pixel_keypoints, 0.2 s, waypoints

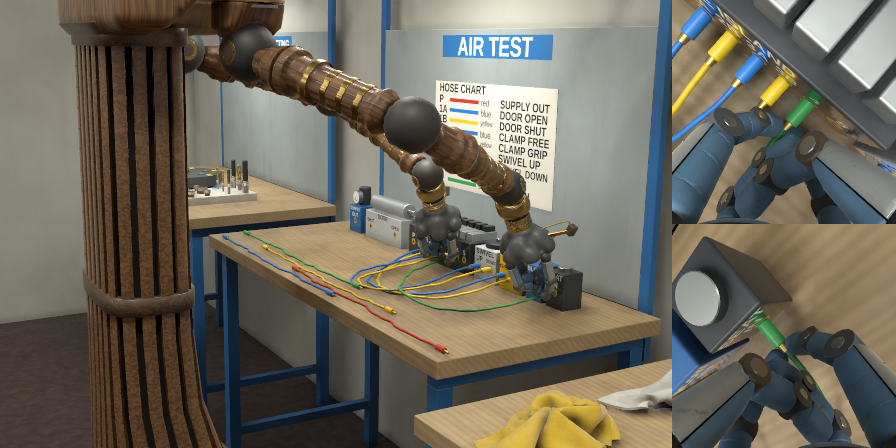R 486 160 2124, 36 86 37, -81 48 -34, 0, tips 0 34 114, 12 4 178, 0 -8 139, -11 3 178. L 301 89 2472, 24 76 61, 86 -45 23, 0, tips 0 -35 115, 8 -6 176, 0 7 140, -15 -3 180. Base. Camera 628, 0 -98 -20

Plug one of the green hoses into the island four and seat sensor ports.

R688536500706597500699604500t500500504i492502496m500496494r507498496 L601497499610544499604549499t500502502i503500500m500505494r497499500 B500500500
